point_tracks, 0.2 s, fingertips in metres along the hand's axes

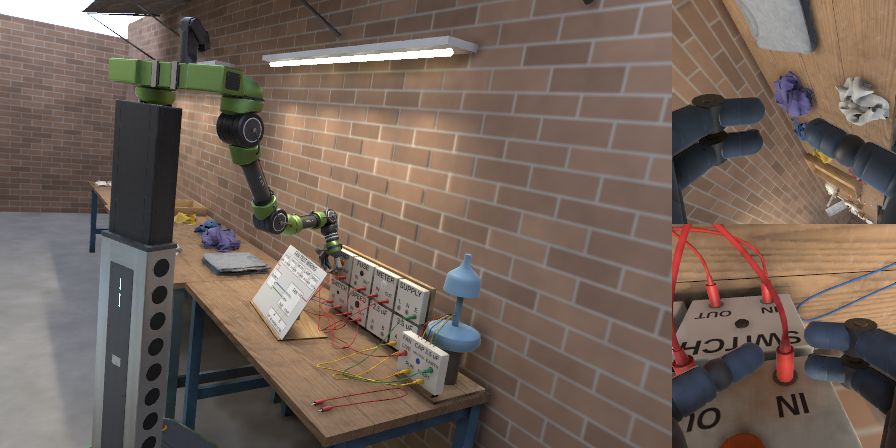R -26 208 2207, -11 91 40, -58 -38 72, 24, tips 0 -21 129, 12 21 131, -12 20 130. L -819 -158 2346, 33 58 75, -90 43 6, 24, tips 0 21 130, 12 -20 131, -12 -20 130. Base. Camera 808, 13 -97 -19
0: (332.0, 246.2, 2.158)
1: (332.1, 272.9, 2.191)
2: (326.3, 268.3, 2.222)
3 thumb: (0.000, -0.021, 0.129)
4 index: (0.012, 0.021, 0.131)
5 middle: (-0.012, 0.020, 0.130)
10: (143.4, 172.2, 2.256)
11: (155.0, 191.0, 2.347)
12: (163.4, 186.9, 2.345)
13 thumb: (0.000, 0.021, 0.130)
14 index: (0.012, -0.020, 0.131)
15 middle: (-0.012, -0.020, 0.130)
base: (0.000, 0.000, 0.000)

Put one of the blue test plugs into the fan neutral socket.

0: (331.7, 245.9, 2.157)
1: (331.7, 272.7, 2.189)
2: (325.9, 268.2, 2.221)
4 index: (0.012, 0.020, 0.131)
10: (143.4, 172.1, 2.256)
11: (155.0, 191.0, 2.347)
12: (163.4, 186.9, 2.345)
13 thumb: (0.000, 0.021, 0.129)
